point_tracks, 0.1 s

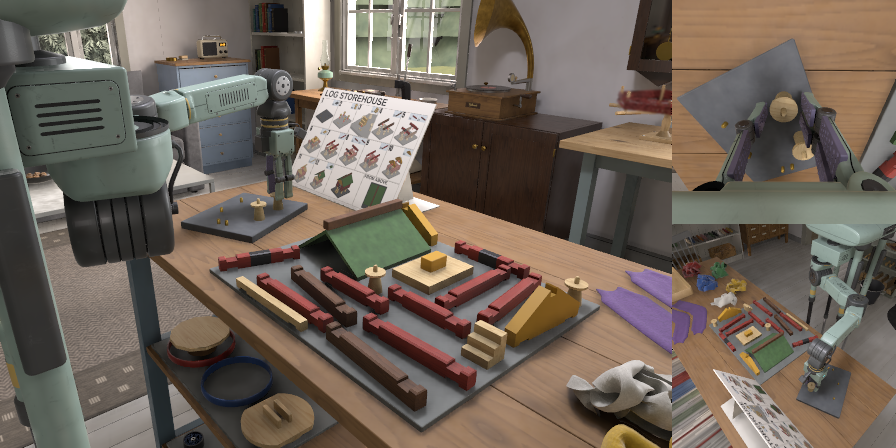R -142 -85 1265, 0 93 37, 63 28 -72, 42. Base. Camera 1253, 0 -93 -37
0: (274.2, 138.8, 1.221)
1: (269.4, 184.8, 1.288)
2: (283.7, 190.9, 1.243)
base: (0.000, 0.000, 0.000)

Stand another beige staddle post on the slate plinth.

0: (276.5, 128.6, 1.196)
1: (271.6, 176.2, 1.261)
2: (285.9, 181.8, 1.218)
